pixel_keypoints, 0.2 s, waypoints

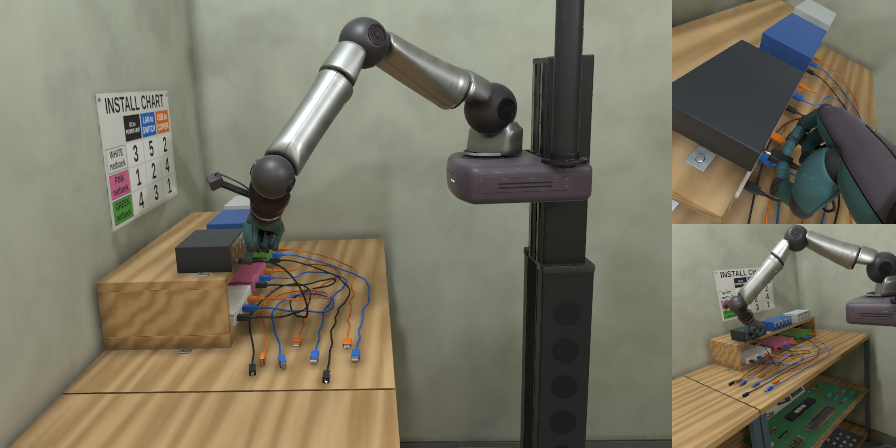R -178 80 1246, -25 94 24, -2 -25 97, 2, tips 18 34 106, 18 57 108, 6 45 62, -10 43 56, -22 42 51. Base. Camera 496, -5 -97 -22

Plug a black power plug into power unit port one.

R427473500414559502415556498t503517490i504483489m500499501r500500500l500500500 B500500500
